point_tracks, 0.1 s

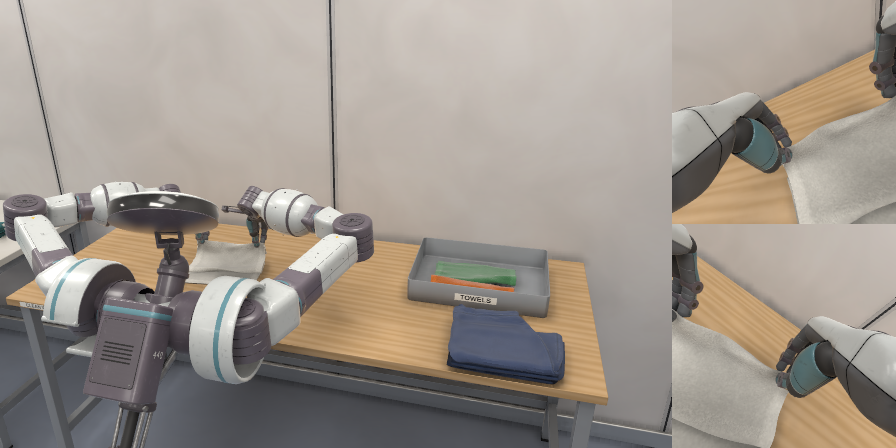R -289 64 2158, -3 88 48, 13 -47 87, 2, tips 22 48 152, 30 70 154, 6 70 153. L -501 53 2192, 11 87 47, -13 48 -86, 1, tips 23 -49 152, 30 -70 154, 6 -70 154. Base. Camera 1799, -2 -92 -40
0: (255.6, 211.5, 2.101)
1: (255.9, 241.8, 2.149)
2: (257.3, 238.9, 2.168)
3: (0.022, 0.048, 0.152)
4: (0.030, 0.070, 0.154)
5: (0.006, 0.070, 0.153)
10: (193.9, 208.9, 2.135)
11: (200.3, 238.7, 2.183)
12: (202.1, 235.9, 2.201)
13: (0.023, -0.049, 0.152)
14: (0.030, -0.070, 0.154)
15: (0.006, -0.070, 0.154)
base: (0.000, 0.000, 0.000)

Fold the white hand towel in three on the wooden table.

0: (255.4, 210.8, 2.097)
1: (255.7, 241.0, 2.147)
2: (257.1, 238.2, 2.164)
3: (0.022, 0.056, 0.149)
4: (0.030, 0.063, 0.151)
5: (0.006, 0.067, 0.152)
10: (193.8, 208.0, 2.131)
11: (200.1, 237.8, 2.180)
12: (201.9, 235.0, 2.197)
13: (0.023, -0.058, 0.149)
14: (0.030, -0.062, 0.151)
15: (0.006, -0.066, 0.152)
